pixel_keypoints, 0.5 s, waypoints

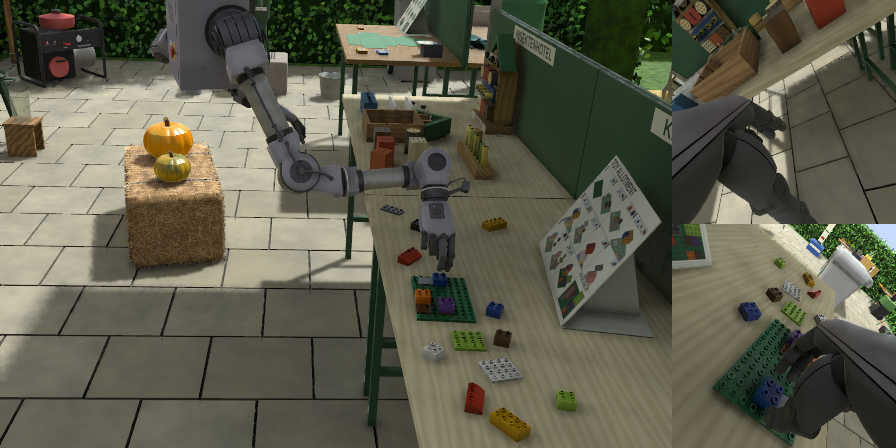R 245 85 1705, -2 92 39, 7 39 -92, 39, tips 15 20 124, 23 74 126, 5 73 125, -11 41 64, -27 38 58. L -176 -296 2612, -4 91 40, -95 9 -30, 96, tips 15 12 123, 26 -105 124, 5 -106 125, -16 -106 122, -40 -102 103. Base. Camera 819, 4 -91 -40

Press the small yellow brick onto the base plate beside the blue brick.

R610456553599518547613528558t500500500i500500500m500500500r500500501l500500501 L450325500 B500500500
